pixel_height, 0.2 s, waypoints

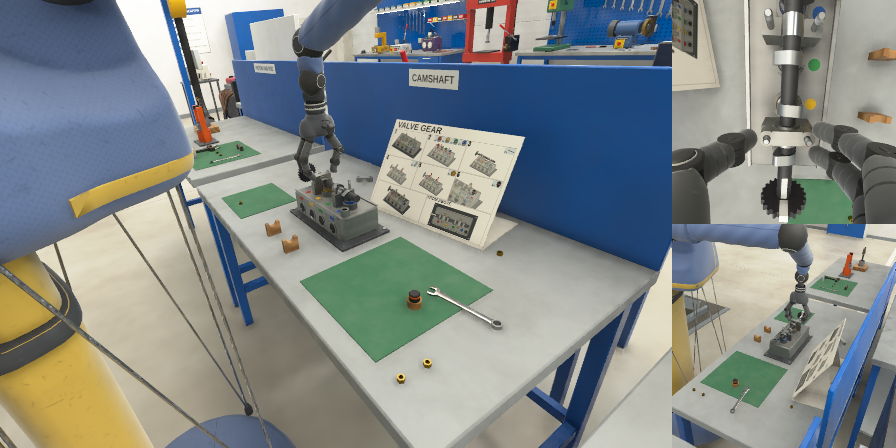R -82 382 1080, -1 100 0, -86 -1 -52, 60, tips 0 -42 176, 15 41 178, -15 40 178. Camera 539, -5 47 88, 100 10 0

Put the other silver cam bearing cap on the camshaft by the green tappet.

R320160187501499499502t500499500i500501500m500502500
